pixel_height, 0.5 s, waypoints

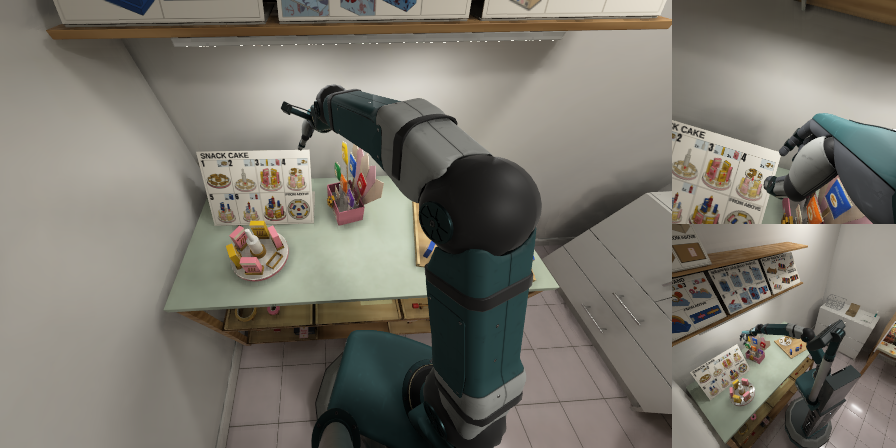R -100 393 603, -46 88 11, 12 -6 99, 22, tips 15 21 124, 16 73 126, 6 43 74. Base. Head 19 54. Camera 774, 0 80 59, 100 0 0

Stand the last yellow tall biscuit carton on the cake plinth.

R362123400501509476499t500499500i500501500m500500499 B500500500
